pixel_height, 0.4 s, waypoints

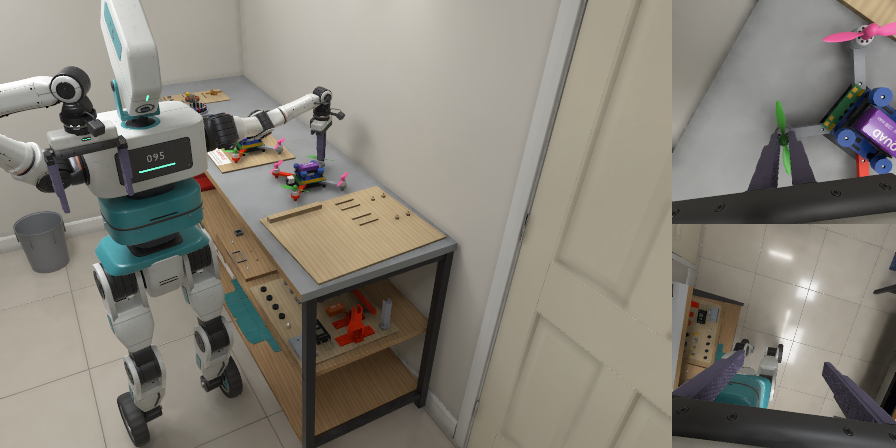R -516 617 1039, 0 100 0, -80 0 -60, 128. L -31 960 2001, 0 100 0, -31 0 -95, 15. Base. Camera 1020, 2 54 84, 100 -3 0

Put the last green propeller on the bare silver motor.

R097197403 L320155060500500500515 B500500500
